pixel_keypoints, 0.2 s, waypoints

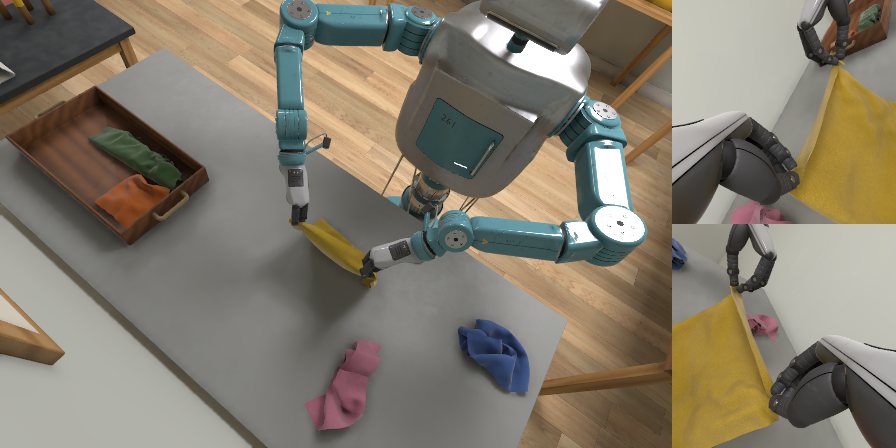R -93 -22 910, -10 60 79, 11 80 -59, 0, tips 15 42 122, 21 55 124, 4 57 124. L 89 108 865, -25 49 83, 93 -11 35, 0, tips 16 -41 122, 21 -56 124, 4 -56 124. Base. Camera 1792, 12 -47 -87

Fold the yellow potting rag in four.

R456452506455496504455505503t501507497i500495498m500497499 L547550507533580505525582505t500494498i499504498m500500500 B500500500
